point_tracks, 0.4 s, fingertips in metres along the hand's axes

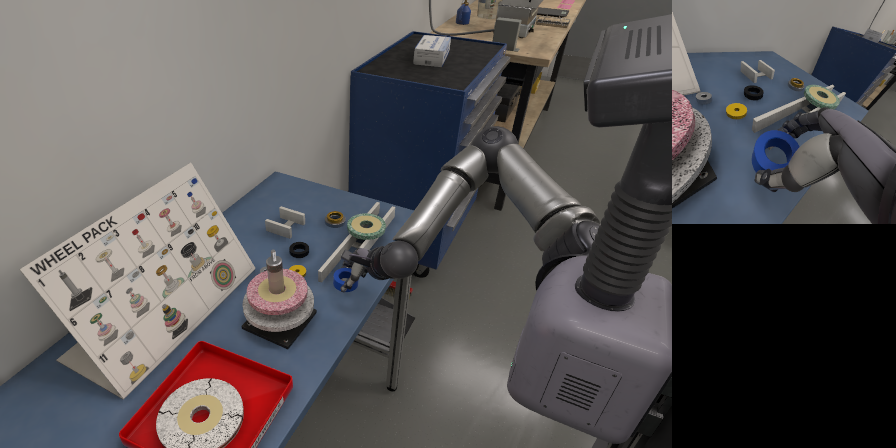R 22 119 1071, -53 66 54, 9 -58 81, 48, tips 13 9 105, 20 69 105, 5 70 105, -8 34 50. Base. Camera 806, 0 -81 -59
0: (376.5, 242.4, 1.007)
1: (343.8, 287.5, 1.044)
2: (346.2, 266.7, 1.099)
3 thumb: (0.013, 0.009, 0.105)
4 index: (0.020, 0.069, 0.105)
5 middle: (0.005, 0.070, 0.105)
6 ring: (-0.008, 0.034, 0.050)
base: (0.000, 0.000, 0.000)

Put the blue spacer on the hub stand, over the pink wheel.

0: (346.8, 208.8, 0.930)
1: (313.3, 256.6, 0.972)
2: (316.5, 240.2, 1.016)
3 thumb: (0.013, 0.025, 0.103)
4 index: (0.019, 0.062, 0.105)
5 middle: (0.005, 0.060, 0.104)
6 ring: (-0.008, 0.035, 0.048)
